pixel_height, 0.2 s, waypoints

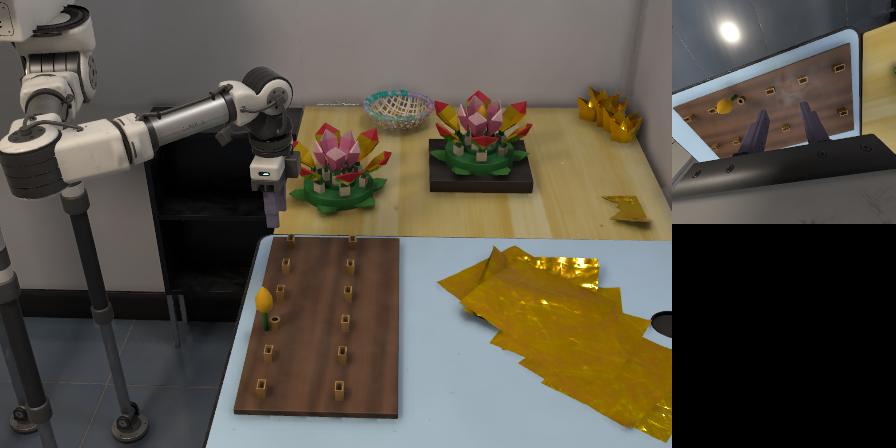R -123 775 1262, 1 100 0, 17 -1 99, 43. Base. Camera 942, -1 54 84, 100 3 0

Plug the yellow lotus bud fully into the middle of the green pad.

R267237158499508500500 B500500500
